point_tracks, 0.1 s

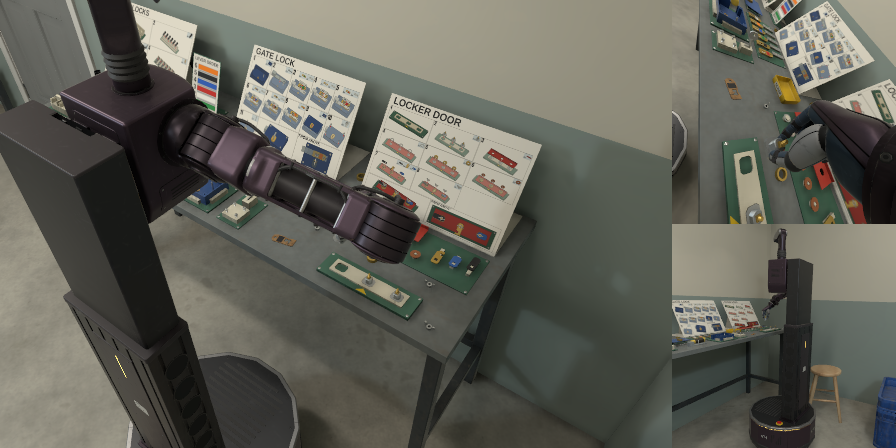R 11 23 1261, 0 73 68, -17 -67 72, 7, tips 14 26 104, 13 52 106, 5 38 53, -8 36 47, -18 35 42. Base. Camera 1803, 0 -73 -68
0: (340.0, 193.6, 1.179)
1: (340.6, 236.6, 1.252)
2: (338.5, 228.8, 1.271)
3: (0.014, 0.026, 0.104)
4: (0.013, 0.052, 0.106)
5: (0.005, 0.038, 0.053)
6: (-0.008, 0.036, 0.047)
7: (-0.018, 0.035, 0.042)
base: (0.000, 0.000, 0.000)

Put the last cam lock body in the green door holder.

0: (340.4, 203.4, 1.195)
1: (340.6, 244.2, 1.270)
2: (339.1, 238.4, 1.284)
3: (0.015, 0.035, 0.102)
4: (0.014, 0.043, 0.103)
